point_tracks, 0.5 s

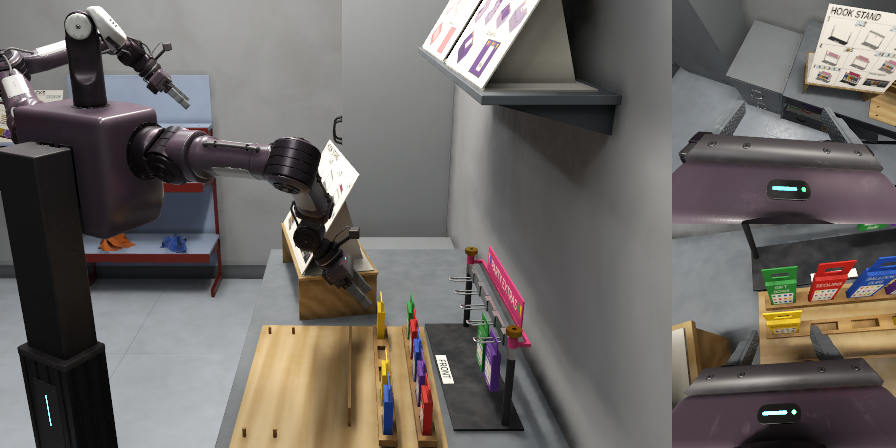R 72 174 1605, 65 72 24, -3 33 -94, 74. L -465 -378 2021, 68 62 39, 23 33 -92, 110. Base. Camera 827, 0 -94 -33
0: (332.7, 259.4, 1.577)
1: (364.3, 286.0, 1.649)
2: (364.9, 302.8, 1.561)
10: (153.2, 72.6, 1.973)
11: (184.5, 103.6, 1.961)
12: (183.5, 97.1, 2.080)
base: (0.000, 0.000, 0.000)

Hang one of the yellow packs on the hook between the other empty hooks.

0: (346.0, 273.2, 1.588)
1: (376.8, 299.0, 1.661)
2: (378.1, 316.4, 1.572)
10: (153.6, 72.6, 1.973)
11: (184.8, 103.6, 1.961)
12: (183.8, 97.2, 2.080)
